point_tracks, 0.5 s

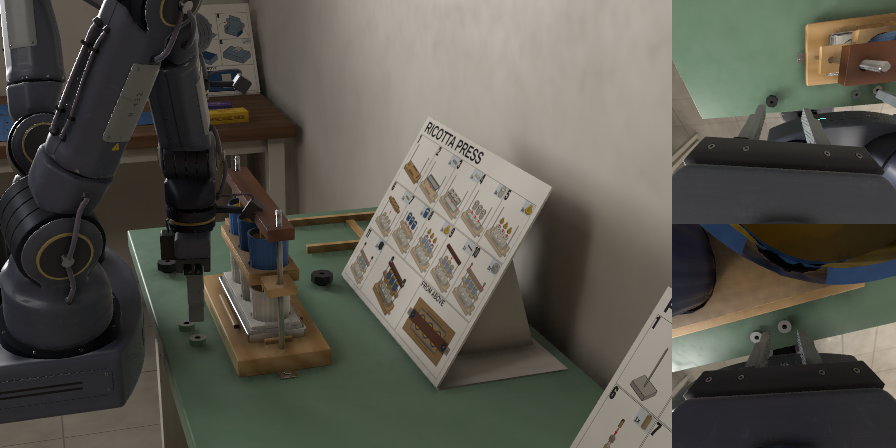R -199 118 1473, 0 95 32, 11 32 -94, 38. L -234 -82 1678, 1 95 32, 10 32 -94, 52. Base. Camera 645, 0 -95 -32
0: (191.6, 225.8, 1.435)
1: (196.0, 297.4, 1.501)
2: (195.3, 313.6, 1.446)
10: (187.4, 99.6, 1.639)
11: (190.5, 178.6, 1.644)
12: (192.0, 166.3, 1.712)
base: (0.000, 0.000, 0.000)

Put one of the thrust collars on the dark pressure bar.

0: (192.5, 254.8, 1.448)
1: (196.8, 324.4, 1.514)
2: (196.2, 341.5, 1.459)
10: (187.4, 99.6, 1.639)
11: (190.5, 178.6, 1.644)
12: (192.0, 166.4, 1.712)
